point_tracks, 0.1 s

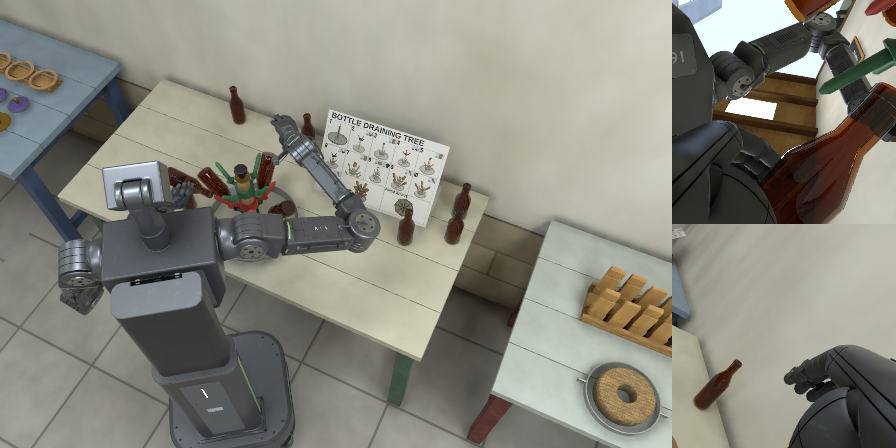R -178 -278 1882, -20 9 97, -37 -93 1, 81, tips 13 -10 103, 18 89 104, 3 90 105, -10 90 103, -23 88 85. L -449 -124 1780, 49 -86 -15, -62 -46 63, 42, tips 13 -10 104, 17 -65 105, 3 -65 105, -10 -67 102, -23 -65 92. Base. Camera 1727, -1 -54 -84
0: (283.2, 125.3, 1.765)
1: (284.6, 149.7, 1.882)
2: (272.8, 120.2, 1.883)
3: (0.013, -0.010, 0.103)
4: (0.018, 0.089, 0.104)
5: (0.003, 0.090, 0.105)
6: (-0.010, 0.090, 0.103)
7: (-0.023, 0.088, 0.085)
10: (167.2, 216.0, 1.799)
11: (180.1, 177.1, 1.800)
12: (189.8, 185.8, 1.761)
13: (0.013, -0.010, 0.104)
14: (0.017, -0.065, 0.105)
15: (0.003, -0.065, 0.105)
16: (-0.010, -0.067, 0.102)
17: (-0.023, -0.065, 0.092)
base: (0.000, 0.000, 0.000)

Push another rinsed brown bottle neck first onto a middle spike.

0: (283.2, 125.4, 1.765)
1: (284.5, 149.7, 1.882)
2: (272.7, 120.2, 1.883)
5: (0.003, 0.090, 0.106)
6: (-0.010, 0.089, 0.102)
7: (-0.023, 0.088, 0.086)
10: (168.9, 216.8, 1.805)
11: (183.1, 179.0, 1.801)
12: (190.6, 185.8, 1.771)
13: (0.015, -0.047, 0.093)
14: (0.017, -0.046, 0.101)
15: (0.004, -0.055, 0.103)
16: (-0.010, -0.062, 0.102)
17: (-0.023, -0.063, 0.092)
